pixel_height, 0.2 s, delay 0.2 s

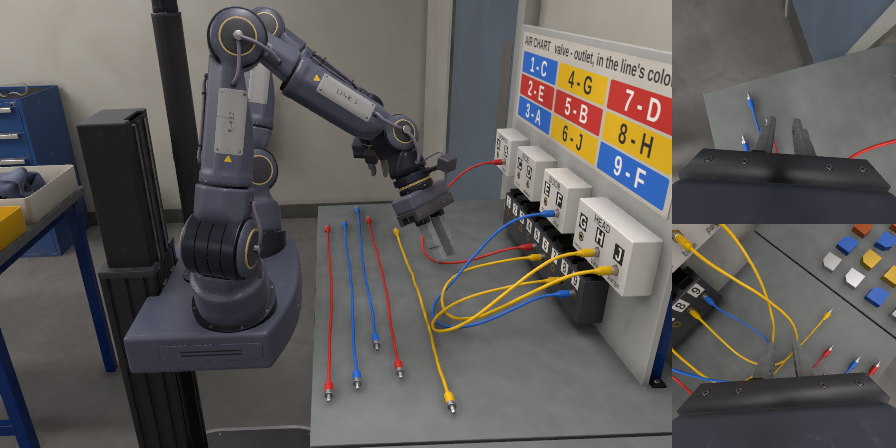R 180 442 870, 38 86 -34, -67 1 -74, 24. L 106 481 1455, 18 87 47, 94 0 -35, 24. Base. Camera 639, -1 40 92, 100 3 0

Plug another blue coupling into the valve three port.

R394261175500536501500 L367180116501478500500 B500500500
